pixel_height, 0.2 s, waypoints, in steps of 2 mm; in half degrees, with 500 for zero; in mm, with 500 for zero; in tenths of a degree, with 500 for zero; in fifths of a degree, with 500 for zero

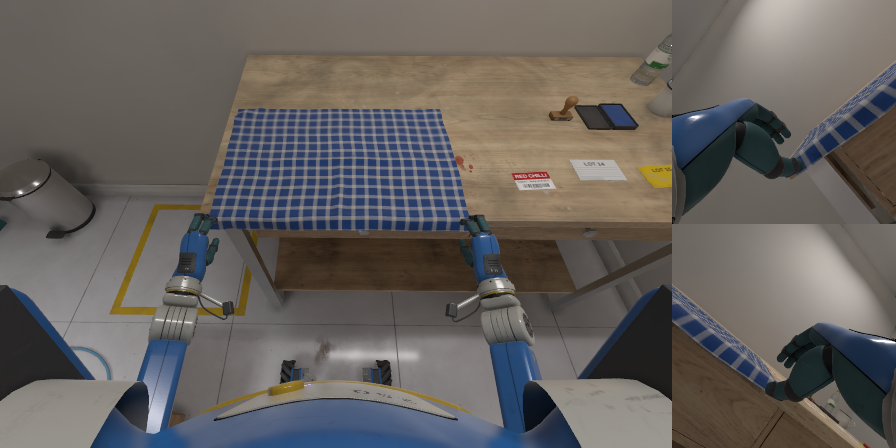R 299 594 346, 0 59 81, 0 -81 59, 36, tips 15 21 125, 21 72 125, 4 72 125. L -286 595 351, 0 58 81, 0 81 -58, 36, tips 15 -21 124, 21 -72 125, 4 -72 125. Base. Head 0 58. Camera 1498, 0 85 53, 100 0 0

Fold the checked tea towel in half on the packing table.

R460238442510500500501t500500500m500500500 L215235441510500500501t500500500i500501500m500500500 B500500500 E500500
